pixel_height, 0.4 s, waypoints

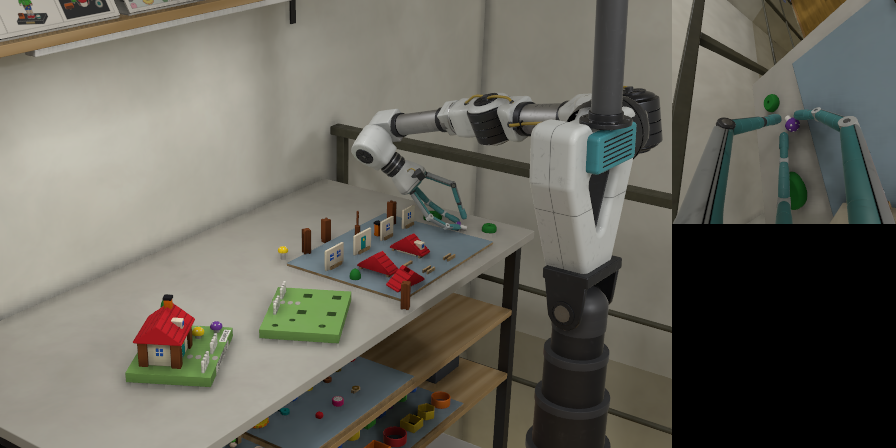R 308 971 2465, 77 64 -3, -64 77 3, 27, tips 0 -11 199, 21 12 200, -21 12 200. Base. Camera 1001, 0 37 93, 100 0 0

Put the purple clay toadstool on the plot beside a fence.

R458220027500500500499t500499500i498499500m501499500 B500500500
